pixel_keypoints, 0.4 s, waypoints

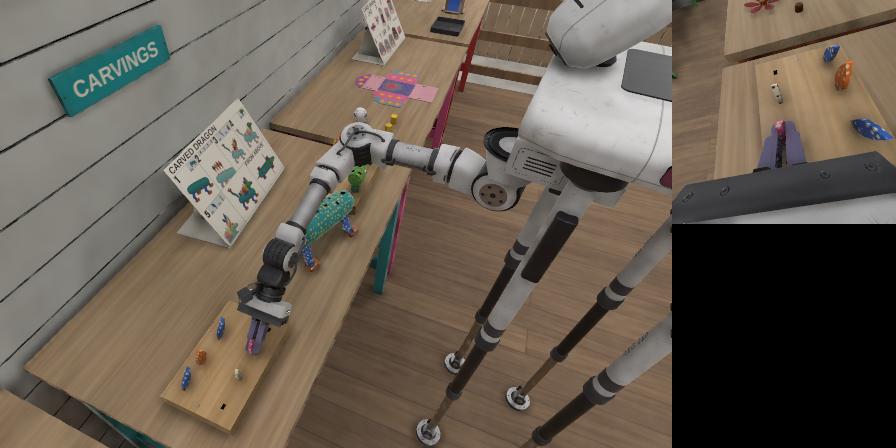R -192 285 916, -29 96 6, -92 -29 26, 7. Base. Camera 933, 2 -69 -72

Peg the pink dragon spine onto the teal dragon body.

R442563500431638502423634500
